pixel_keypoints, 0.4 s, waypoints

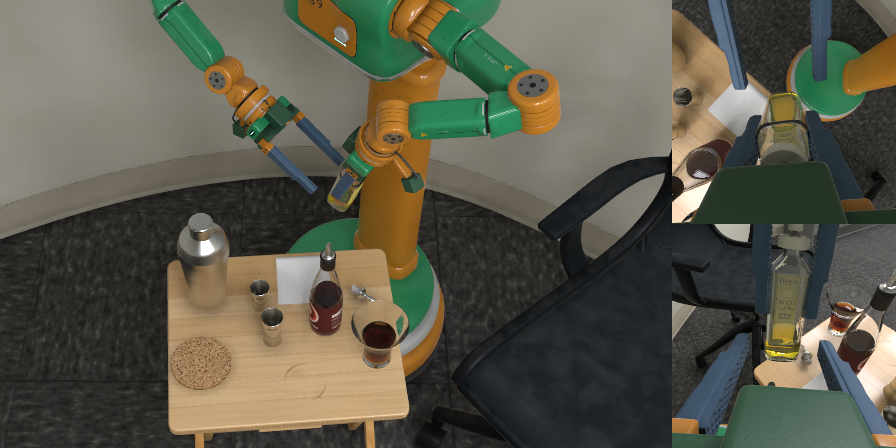R -21 -87 1859, 71 70 5, -60 65 -46, 63. L 19 -68 1832, -28 35 89, 62 -65 45, 39. Camera 2267, 3 -62 -78

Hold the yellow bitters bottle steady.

R435344499501398500471445500 L534393500515432495507444504
